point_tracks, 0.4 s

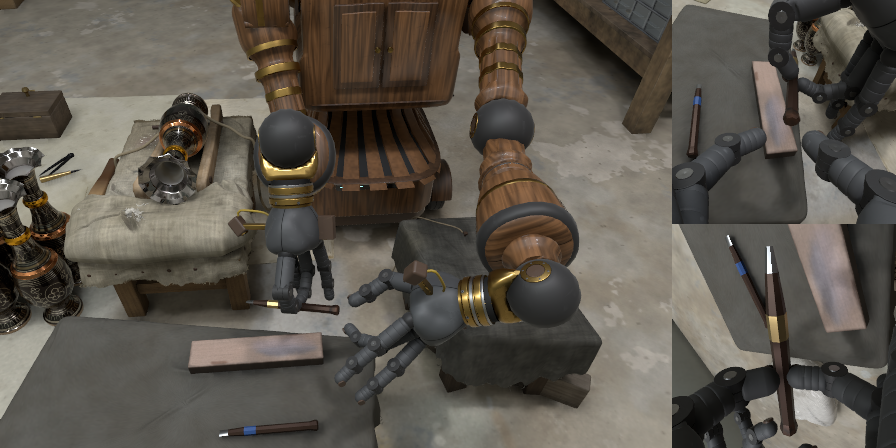R -52 118 683, 4 98 19, 25 -19 95, 4, tips 0 -12 128, 23 84 143, 0 10 130, -23 79 145. L 29 121 657, -86 19 47, 16 -78 61, 25, tips 0 23 145, 23 -98 133, 0 -21 147, -23 -102 129. Camera 684, 0 -73 -68
0: (292.1, 222.9, 0.661)
1: (294.4, 310.8, 0.672)
2: (300.1, 304.7, 0.695)
3: (0.000, -0.012, 0.128)
4: (0.023, 0.084, 0.143)
5: (0.000, 0.010, 0.130)
6: (-0.023, 0.079, 0.145)
10: (443.5, 303.7, 0.601)
11: (358.7, 298.7, 0.670)
12: (354.1, 329.0, 0.643)
13: (0.000, 0.023, 0.145)
14: (0.023, -0.098, 0.133)
15: (0.000, -0.021, 0.147)
16: (-0.023, -0.102, 0.129)

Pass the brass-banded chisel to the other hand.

0: (292.2, 220.8, 0.664)
1: (294.9, 307.9, 0.677)
2: (299.6, 302.9, 0.696)
3: (0.000, -0.007, 0.125)
4: (0.023, 0.088, 0.140)
5: (0.000, 0.001, 0.125)
6: (-0.023, 0.078, 0.145)
10: (414.4, 295.4, 0.608)
11: (336.0, 291.7, 0.683)
12: (329.5, 320.7, 0.655)
13: (0.000, 0.022, 0.145)
14: (0.023, -0.102, 0.129)
15: (0.000, -0.020, 0.147)
